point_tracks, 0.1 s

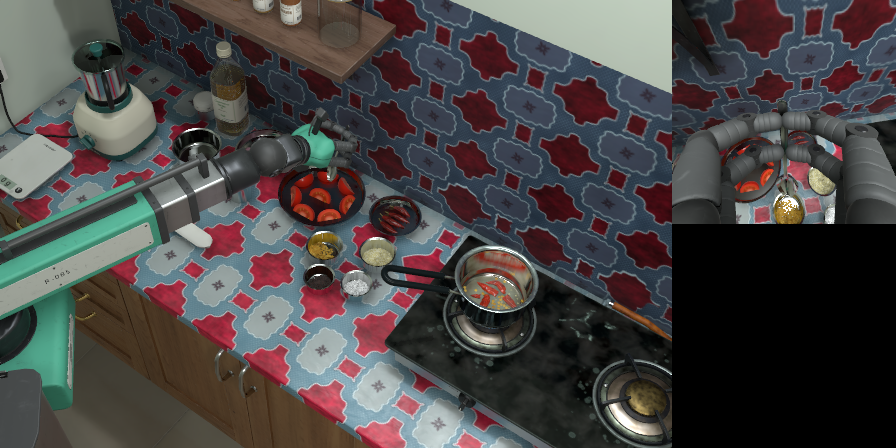R 17 -178 1857, 60 -21 77, 72 56 -41, 0, tips 18 -8 129, 18 6 129, -18 9 130, -18 -8 131. Camera 2481, 0 -63 -78
0: (307.9, 146.7, 1.764)
1: (339.9, 136.0, 1.861)
2: (346.8, 140.9, 1.852)
3: (0.018, -0.008, 0.129)
4: (0.018, 0.006, 0.129)
5: (-0.018, 0.009, 0.130)
6: (-0.018, -0.008, 0.131)

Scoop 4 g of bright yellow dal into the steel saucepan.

0: (307.9, 156.1, 1.785)
1: (339.5, 145.0, 1.882)
2: (346.4, 149.9, 1.873)
4: (0.018, 0.005, 0.128)
5: (-0.018, 0.005, 0.128)
6: (-0.018, -0.003, 0.128)
